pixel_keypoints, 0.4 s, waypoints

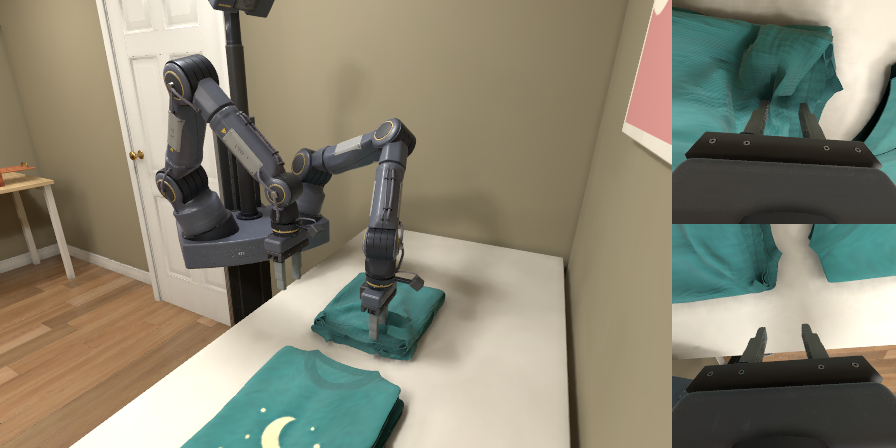R -113 134 902, 1 94 34, -49 30 -82, 50. L 103 256 911, 1 94 35, -48 31 -82, 43. Base. Camera 580, -1 -94 -34

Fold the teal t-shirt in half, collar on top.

R450512499461572500444590500 L543589501535665497547642504 B500500500
